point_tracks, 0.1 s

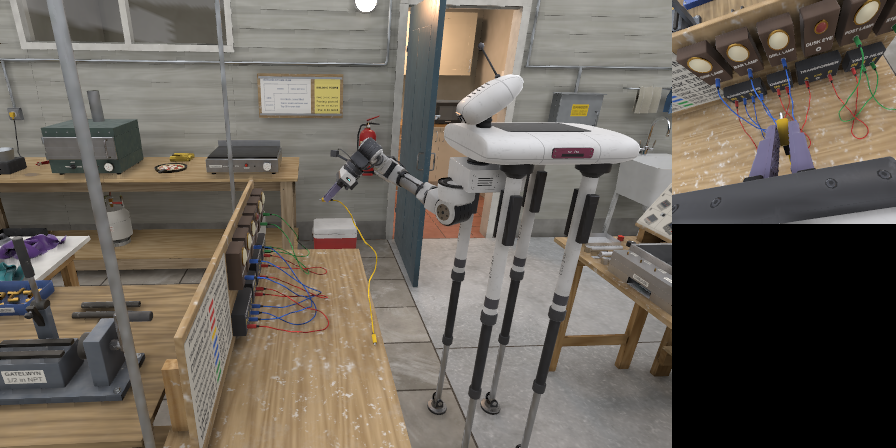R -30 -94 1456, -66 71 25, -2 -35 94, 13. Base. Camera 889, 1 -93 -37
0: (349.1, 171.3, 1.426)
1: (326.5, 197.8, 1.441)
2: (326.5, 195.1, 1.471)
base: (0.000, 0.000, 0.000)

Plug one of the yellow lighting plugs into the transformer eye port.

0: (346.2, 179.2, 1.478)
1: (324.4, 204.2, 1.498)
2: (324.4, 202.5, 1.518)
